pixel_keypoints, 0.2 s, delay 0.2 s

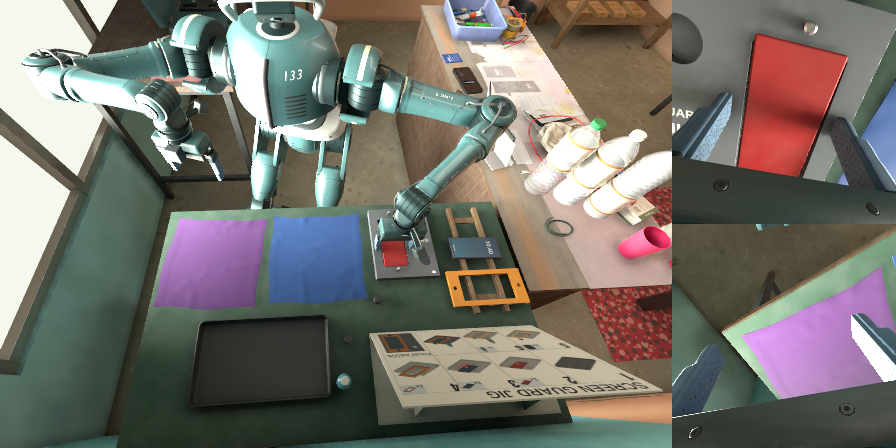R -350 -137 772, -4 49 87, 97 23 -9, 110. L 163 59 850, -3 49 87, -100 4 -6, 86. Base. Camera 798, 4 -49 -87

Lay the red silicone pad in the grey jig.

L581489462550528462587518472 B500500500
